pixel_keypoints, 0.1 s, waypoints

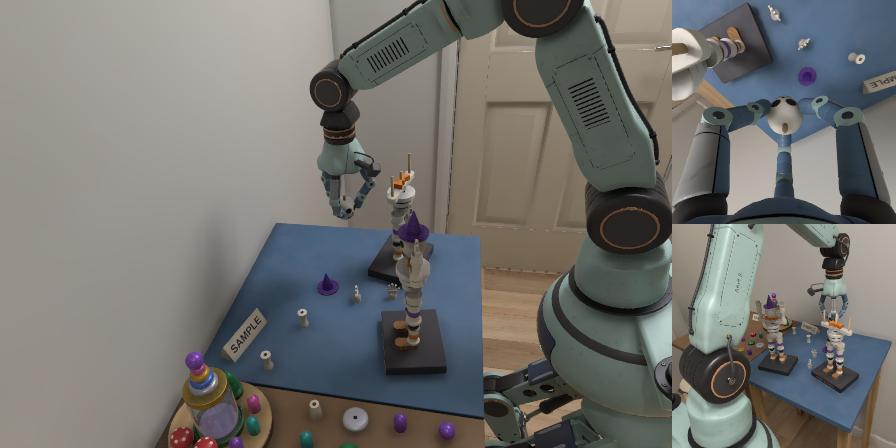R 19 -41 989, 8 81 59, -98 17 -11, 35, tips 0 -25 146, 23 13 146, -21 13 146. Base. Camera 1549, -8 -81 -59

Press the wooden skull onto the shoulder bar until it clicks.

R527344479539422482521429478t500525488i467482479m530481481 B500500500
